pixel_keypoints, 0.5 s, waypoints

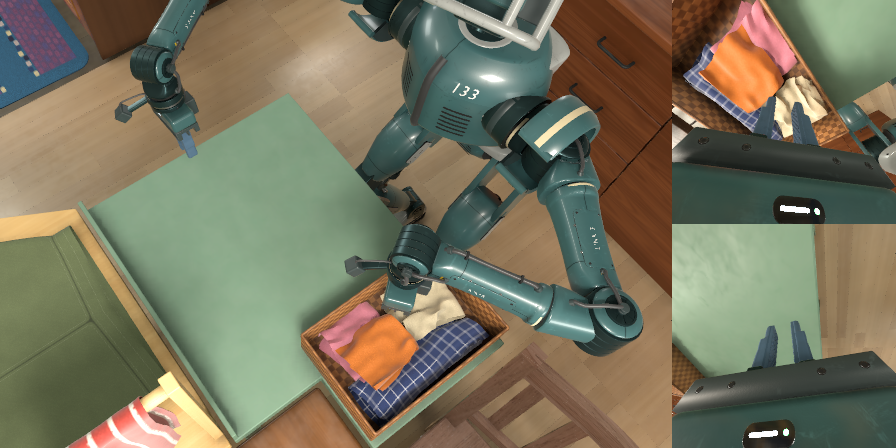R -298 -155 1304, 11 60 79, -59 -60 54, 20. L 105 126 1138, -5 42 91, 25 -87 42, 23. Base. Camera 1212, 4 -42 -91

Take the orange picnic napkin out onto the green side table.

R333318500 L578583525562597523572634523 B500500500
